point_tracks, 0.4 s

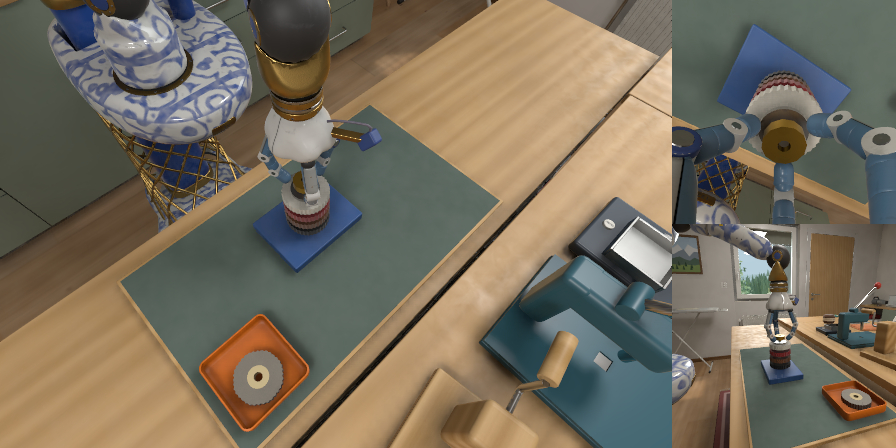R -48 -67 562, -2 49 87, -70 62 -36, 44, tips 0 -30 146, 26 14 146, -26 15 147. Base. Camera 1411, 2 -48 -88
0: (298.4, 121.1, 0.457)
1: (318.5, 167.0, 0.573)
2: (287.8, 191.1, 0.550)
3: (0.000, -0.030, 0.146)
4: (0.026, 0.014, 0.146)
5: (-0.026, 0.015, 0.147)
base: (0.000, 0.000, 0.000)

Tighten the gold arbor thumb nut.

0: (297.9, 120.9, 0.456)
1: (302.0, 161.9, 0.576)
2: (305.3, 196.4, 0.545)
3: (0.000, -0.029, 0.146)
4: (0.026, 0.015, 0.146)
